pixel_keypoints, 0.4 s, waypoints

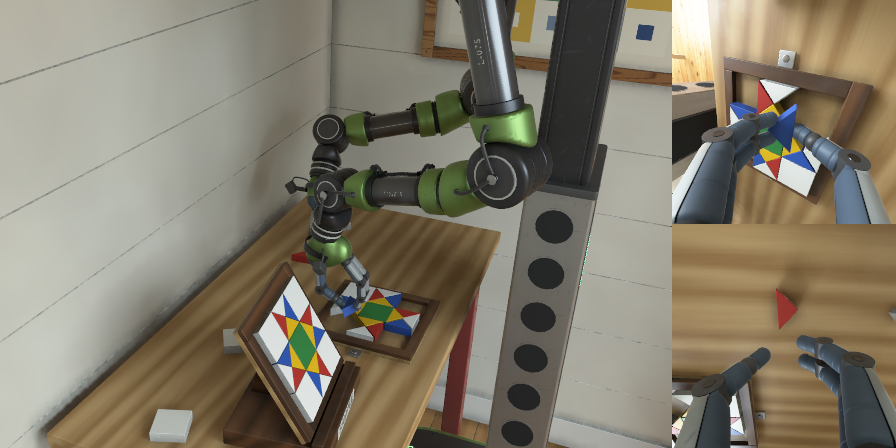R -35 33 1673, -2 90 44, 27 -42 87, 29, tips 0 -24 146, 12 22 146, -12 23 146. L 27 150 1443, 37 88 31, -88 22 42, 15, tips 0 17 145, 12 -15 147, -12 -15 147. Base. Camera 846, 3 -89 -45

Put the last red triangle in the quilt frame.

R477448504472528503480512506t500500500i500501500m500500501 L491538499509618495518616499t500495498i500504498m500504498 B500500500
